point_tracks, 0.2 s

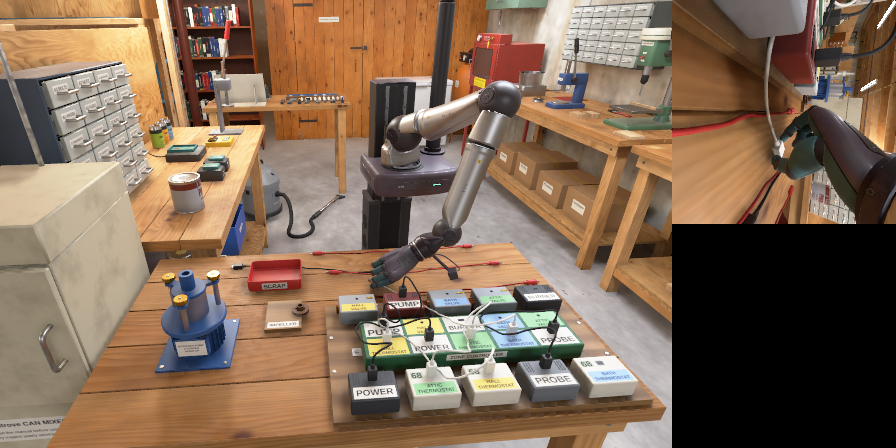R 118 163 1126, -54 43 72, -64 35 -68, 14, tips 15 27 124, 15 67 125, 6 43 75, -10 40 67, -21 39 60. Base. Camera 670, -1 -89 -45
0: (405.0, 265.8, 1.039)
1: (380.0, 278.0, 1.138)
2: (373.3, 283.3, 1.115)
3: (0.015, 0.027, 0.124)
4: (0.015, 0.067, 0.125)
5: (0.006, 0.043, 0.075)
6: (-0.010, 0.040, 0.067)
7: (-0.021, 0.039, 0.060)
base: (0.000, 0.000, 0.000)

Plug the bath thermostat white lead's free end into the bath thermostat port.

0: (405.0, 265.8, 1.039)
1: (379.4, 278.5, 1.135)
2: (374.0, 282.7, 1.117)
3: (0.015, 0.032, 0.124)
4: (0.015, 0.062, 0.125)
